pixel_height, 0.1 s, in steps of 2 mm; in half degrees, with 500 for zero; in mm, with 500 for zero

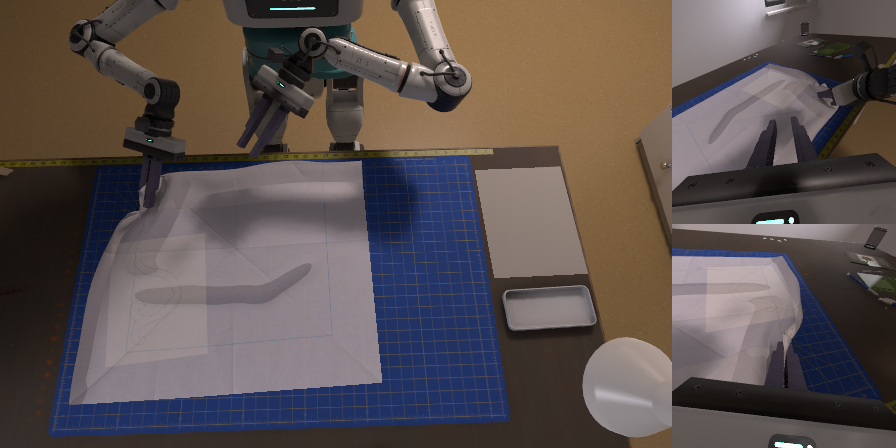R -451 1027 480, -24 61 -75, -95 0 31, 3. L -192 904 556, -56 50 -66, -77 0 64, 27. Camera 1947, 0 92 38, 100 0 0

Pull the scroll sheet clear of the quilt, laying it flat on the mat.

R146201460500500500499 L248146521
